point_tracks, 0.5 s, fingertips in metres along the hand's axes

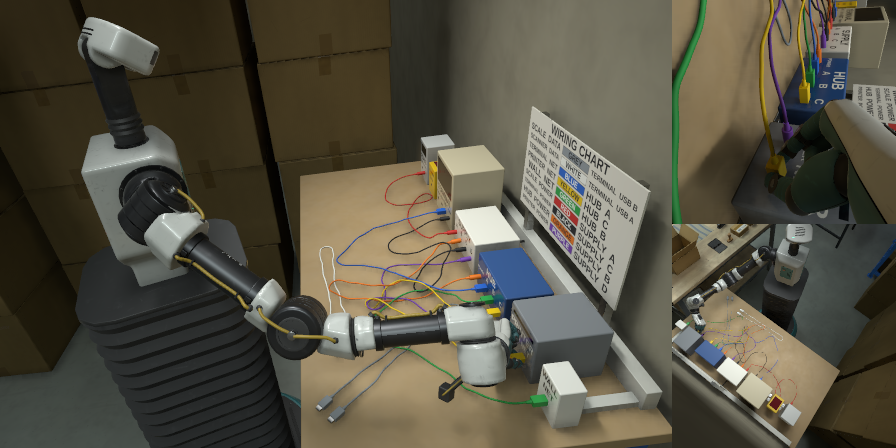R 369 274 945, 78 45 43, -16 -53 83, 2, tips 18 36 124, 16 60 126, 7 45 62, -10 43 56, -22 42 51. Base. Camera 1658, -10 -84 -53
0: (476.7, 336.0, 0.893)
1: (517.0, 360.4, 0.936)
2: (511.8, 352.1, 0.955)
3 thumb: (0.018, 0.036, 0.124)
4 index: (0.016, 0.060, 0.126)
5 middle: (0.007, 0.045, 0.062)
6 ring: (-0.010, 0.043, 0.056)
7 little: (-0.022, 0.042, 0.051)
base: (0.000, 0.000, 0.000)

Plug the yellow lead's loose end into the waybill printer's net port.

0: (480.0, 335.8, 0.893)
1: (520.5, 359.7, 0.936)
2: (515.8, 352.1, 0.953)
3 thumb: (0.019, 0.070, 0.106)
4 index: (0.023, 0.023, 0.106)
6 ring: (-0.011, 0.044, 0.055)
7 little: (-0.021, 0.041, 0.051)
